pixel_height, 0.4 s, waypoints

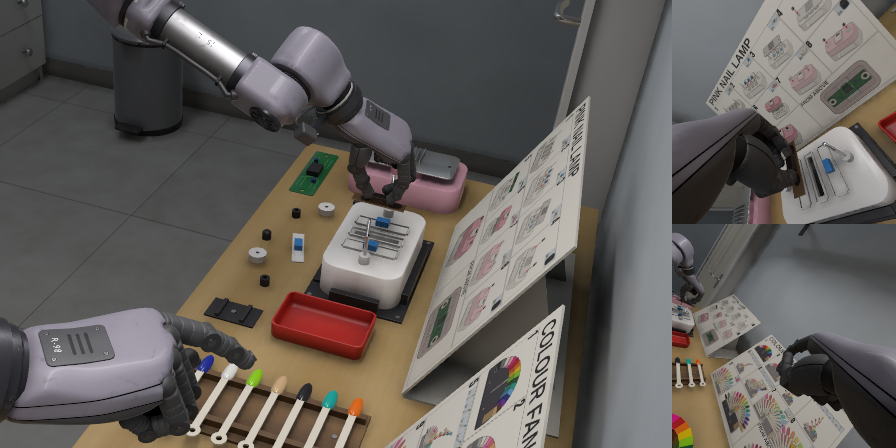R -70 467 469, 44 88 21, 79 -48 38, 0, tips 32 78 95, 26 110 122, 5 41 64, -11 37 59, -27 36 54. L 121 621 1085, 8 97 24, -99 5 12, 13, tips 14 -33 124, 22 -63 125, 5 -57 124, -12 -42 59, -28 -39 53. Base. Camera 759, 5 53 85, 100 -10 0

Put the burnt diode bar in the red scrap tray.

R173416293t500501500i500500500m500500500r500500500l500500500 L357206154494500502488t501492498i500506499m500501500r500500499l500501500 B500500500
